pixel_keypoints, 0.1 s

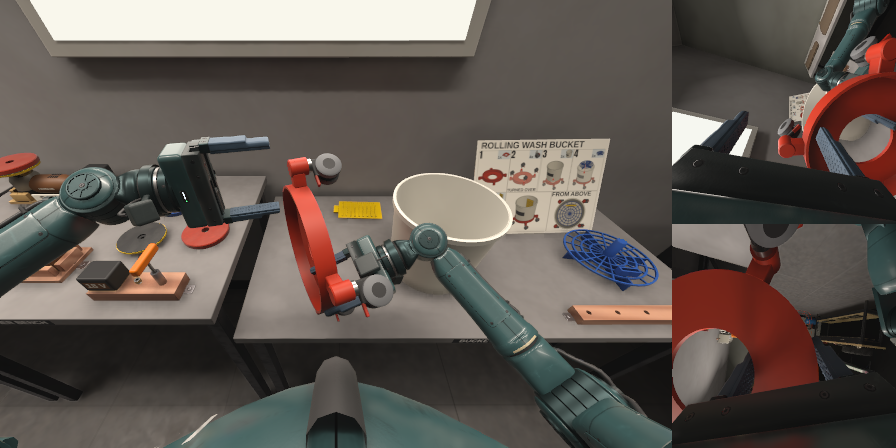R -22 124 475, -90 43 9, 36 83 -43, 73. L -102 -67 372, 97 -15 21, -1 78 63, 95. Base. Head 0 42. Camera 628, 0 -74 -67

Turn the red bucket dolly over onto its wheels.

R546572484478571464489637461 L357484574444503556429411565 B500500500 E500500
